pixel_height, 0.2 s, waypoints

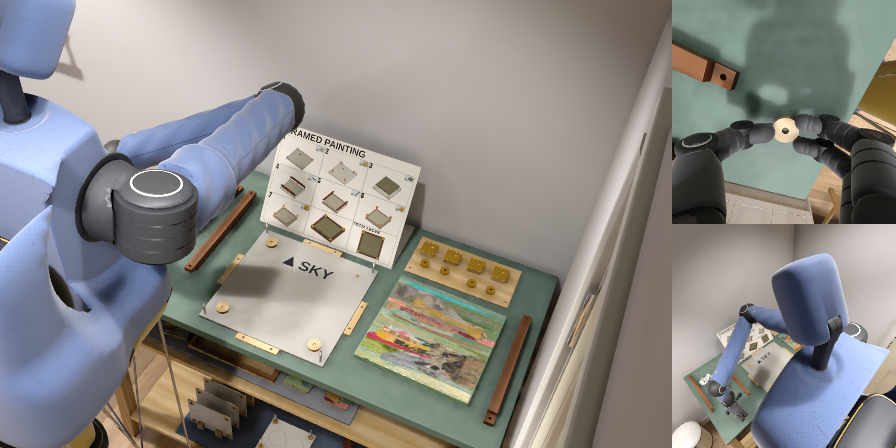R -476 1548 1399, 0 100 0, -18 0 -98, 21, tips 0 -22 158, 15 22 160, -15 22 160. Base. Camera 1571, 3 70 72, 100 -5 0

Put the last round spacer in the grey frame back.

R141259048500500500485t500505497i500496498m500496498
